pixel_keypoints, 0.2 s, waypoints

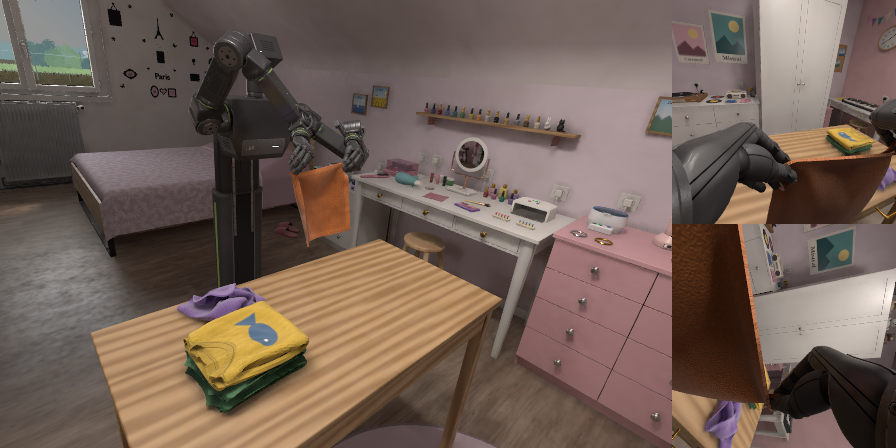R -123 -162 1099, -43 88 -20, 66 16 -73, 0, tips 11 31 105, 14 42 105, 4 43 107, -10 38 102, -23 39 92. L 27 -199 1226, -54 81 -24, -66 -23 71, 0, tips 13 -35 106, 16 -46 107, 4 -44 107, -11 -38 102, -23 -40 92. Base. Camera 1387, 8 -92 -37

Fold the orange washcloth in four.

R478375497459423497462423497t504519492i502489496m499494497r500500500l500500500 L527376498506414498511415498t502476491i500513495m500509496r500500500l501500500 B501500500
